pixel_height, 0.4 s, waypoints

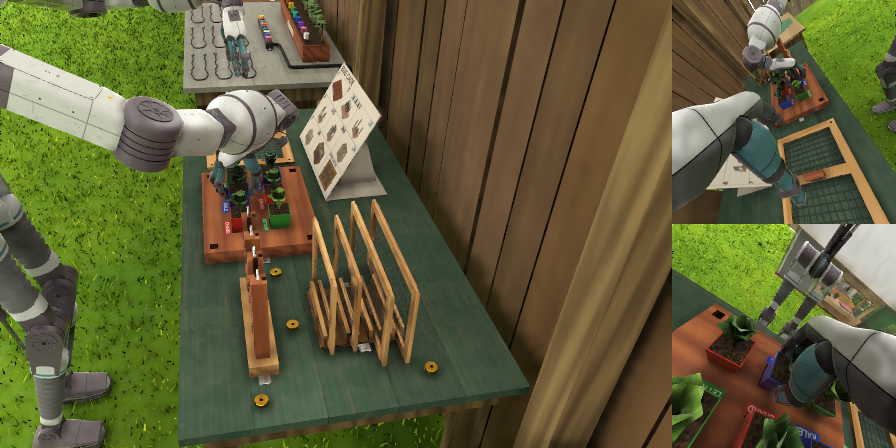R -240 853 1350, -1 100 1, -98 -1 -19, 49, tips 22 22 153, 34 92 154, 10 92 154. L -301 663 1808, 0 100 0, -36 0 93, 119, tips 22 14 152, 30 -130 154, 6 -130 154. Base. Camera 939, 2 58 82, 100 -3 0

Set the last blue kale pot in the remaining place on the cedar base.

R237194072500500500485t501510499i499494499m500496499 L234063276 B500500500
